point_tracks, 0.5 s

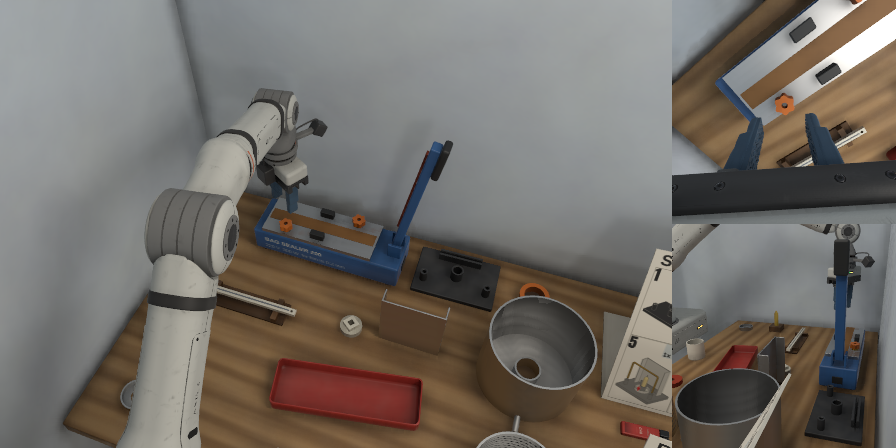R -103 -50 1206, 1 64 76, 63 59 -51, 42. Camera 1062, -1 -64 -77
0: (278.6, 153.9, 1.114)
1: (274.6, 189.2, 1.222)
2: (292.7, 206.8, 1.191)

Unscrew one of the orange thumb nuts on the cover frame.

0: (278.9, 172.7, 1.151)
1: (275.1, 205.0, 1.258)
2: (292.6, 222.5, 1.227)
